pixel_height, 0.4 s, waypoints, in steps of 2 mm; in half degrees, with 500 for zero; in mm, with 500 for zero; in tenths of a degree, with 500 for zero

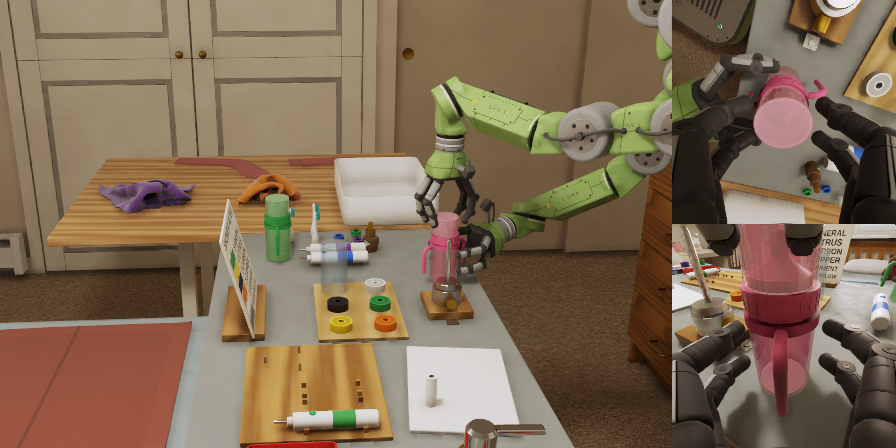R 243 662 1589, -82 15 -55, -56 -1 83, 70, tips 19 -43 146, 18 43 147, -18 43 147, -18 -43 146. L 233 569 1581, -1 100 1, -93 0 -37, 56, tips 19 36 146, 18 -36 146, -18 -36 147, -18 36 147. Base. Camera 1517, 0 35 94, 100 0 0

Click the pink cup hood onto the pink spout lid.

R456244431500499500520t500489501i500510500m500510500r500490501 L446188505500500500504t499502499i500498500m500498500r500501499 B500500500
